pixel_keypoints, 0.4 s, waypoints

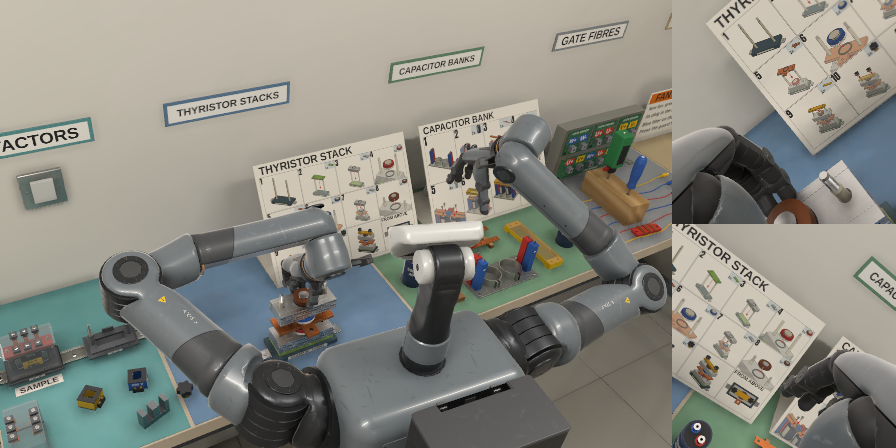R 286 -67 1416, -7 78 62, -39 -59 70, 96, tips 17 -13 122, 29 106 124, 6 107 125, -18 107 121. L -66 147 1381, -8 78 63, 49 58 -65, 37, tips 16 -19 123, 26 -72 125, 6 -73 125, -14 -43 56. Base. Camera 1126, 7 -78 -62

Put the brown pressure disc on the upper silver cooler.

R643380500 L470538499475617498460588501t500501500i500499500m500499500r500500500 B500500500
